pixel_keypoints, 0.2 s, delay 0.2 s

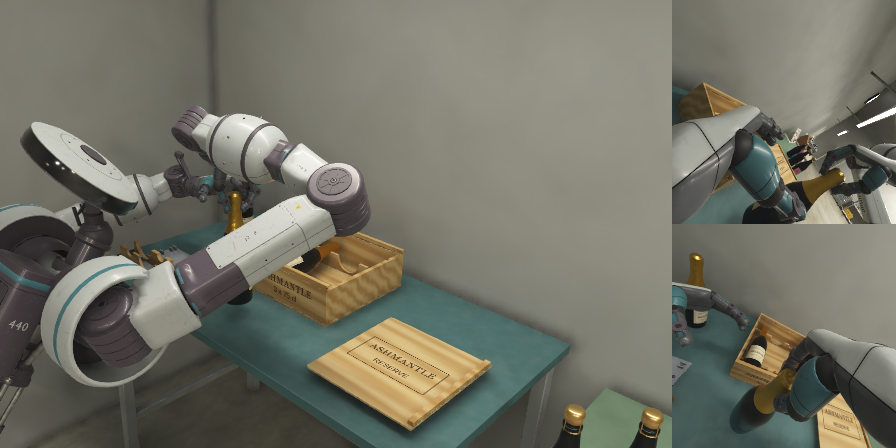R -262 -50 1666, -4 92 38, 79 -20 58, 22, tips 21 36 153, 30 83 155, 6 74 152. L -319 -80 1853, 29 38 -88, -96 7 -28, 108, tips 21 6 153, 30 -123 155, 6 -122 155. Base. Camera 930, 4 -92 -38

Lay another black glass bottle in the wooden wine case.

R396376490393445492401440489t504523493i499479493m500498499 L384438499368460500410456499t500500500m500500500 B500500500
